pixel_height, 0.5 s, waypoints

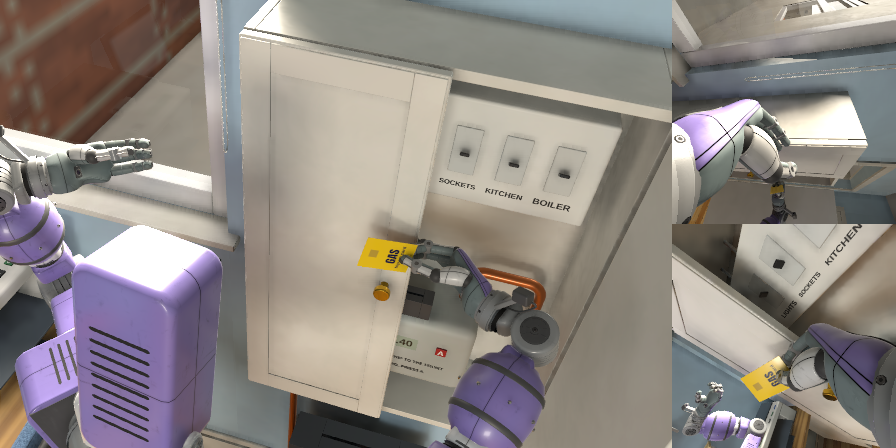R 164 712 725, -99 2 14, 14 -1 99, 0, tips 18 50 122, 21 61 124, 4 58 126, -15 135 107. L -267 601 828, 91 -37 -19, -34 -39 -85, 26, tips 15 -26 124, 20 -67 126, 4 -67 125, -13 -67 122. Camera 1031, 5 66 75, 100 -7 0

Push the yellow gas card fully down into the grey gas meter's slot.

R386302320498496489500t499510492i499488496m500498499r500488508 L133149431500500500501t500500500i500501500m500500500r500501499
